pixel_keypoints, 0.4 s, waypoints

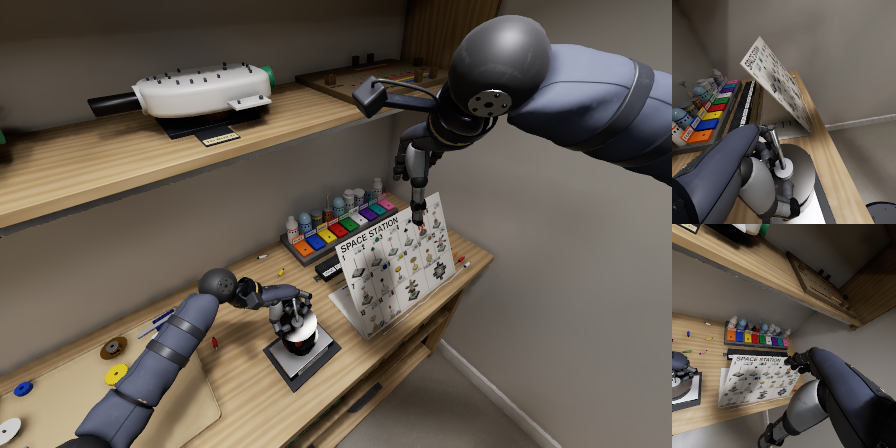R 114 -48 436, 0 76 65, -3 -65 76, 96, tips 15 -12 123, 21 106 124, 4 106 125, -13 107 122, -28 104 102. L -92 243 681, 35 87 35, -64 50 -58, 26, tips 16 -18 106, 16 -75 107, 6 -44 74, -10 -40 65, -22 -39 59. Base. Head -2 41. Camera 775, 0 -76 -65

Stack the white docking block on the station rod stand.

R587338499 L440579479455647483466630478t501499500i500500500m500500501r500500501l501500501 B500500500
